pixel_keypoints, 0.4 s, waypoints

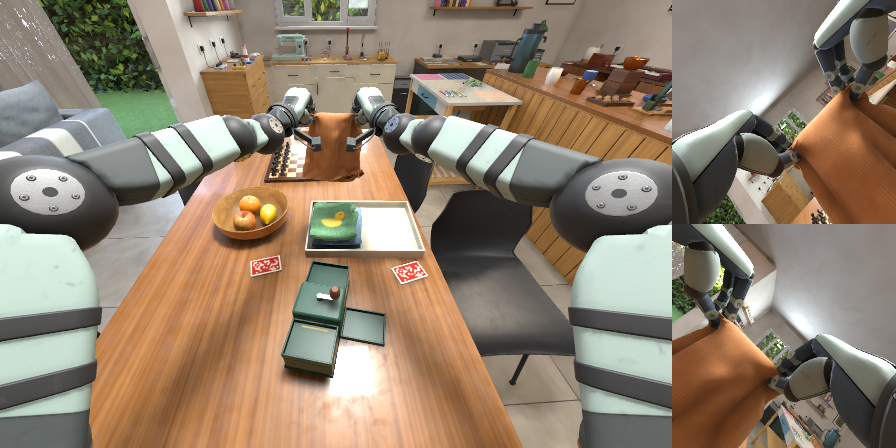R 49 -270 591, -25 -9 96, -16 -98 -13, 2, tips 13 28 104, 18 42 106, 4 43 107, -11 40 103. L -60 -270 594, 25 -8 97, -15 98 12, 1, tips 13 -30 104, 18 -44 106, 3 -43 108, -11 -38 102. Base. Head 0 42. Camera 1340, 0 -74 -67

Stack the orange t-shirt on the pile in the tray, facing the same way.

R529360732514378690514370691t505535480i496475486m500486491r501498499 L464361731478378689480371690t504465480i497526486m501516490r500500501 B500500500 E500500
